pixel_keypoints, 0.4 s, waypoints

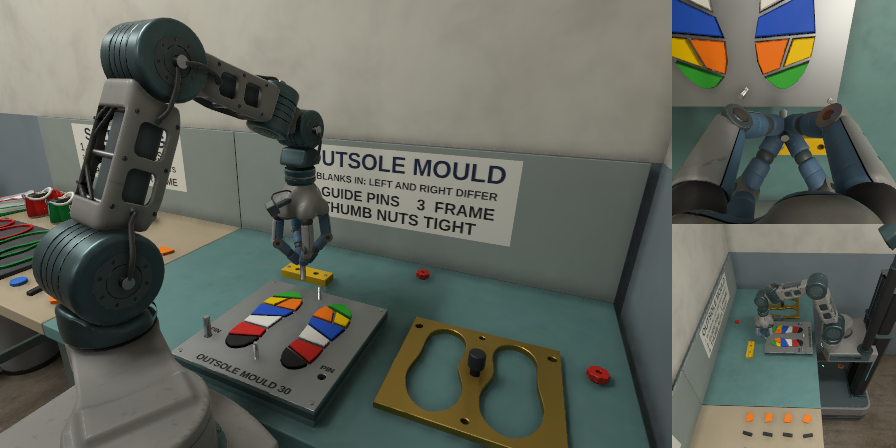R -69 68 837, 0 94 35, -31 -33 89, 5, tips 0 -11 154, 11 0 154, 0 13 155, -12 0 154. Base. Camera 450, 0 -94 -34

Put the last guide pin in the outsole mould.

R474509289476612301473603298t500522485i464500470m500463469r536500470 B500500500
